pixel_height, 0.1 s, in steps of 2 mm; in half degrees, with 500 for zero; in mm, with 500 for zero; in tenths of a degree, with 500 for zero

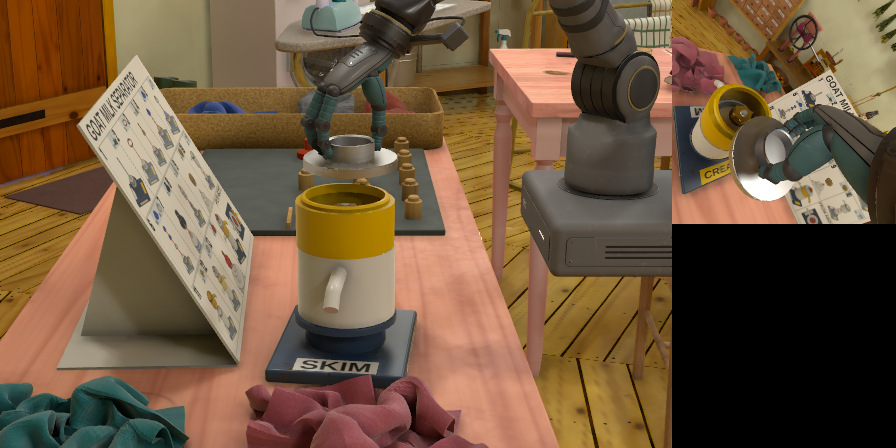R 14 303 1228, 0 100 3, -90 1 -44, 49, tips 14 7 104, 18 68 106, 3 68 105. Base. Camera 1343, 0 31 95, 100 0 0

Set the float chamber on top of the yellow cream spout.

R348143520500500500485t500513499i500492499m501495499 B503547500
